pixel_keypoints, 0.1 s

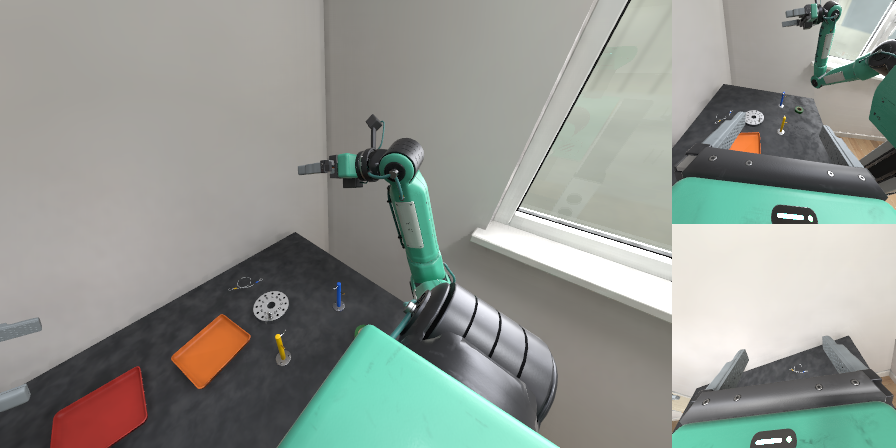R -39 -131 568, -80 -5 60, 60 -14 79, 110. L -411 175 298, 70 -11 70, 68 40 -62, 110. Camera 1508, 0 -82 -58

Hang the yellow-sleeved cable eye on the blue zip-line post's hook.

R526401478465406478499412482 L072787452163754461184638470
